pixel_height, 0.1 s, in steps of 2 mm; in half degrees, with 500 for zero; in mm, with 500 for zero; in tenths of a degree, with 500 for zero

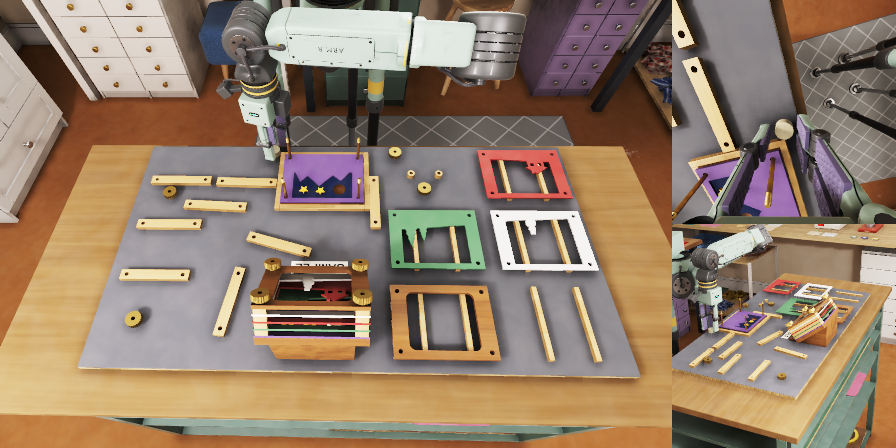R -140 608 571, 0 100 1, 28 -1 96, 32. Base. Camera 1508, -2 85 53, 100 2 0

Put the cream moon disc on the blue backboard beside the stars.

R272144450500500500486 B500500500
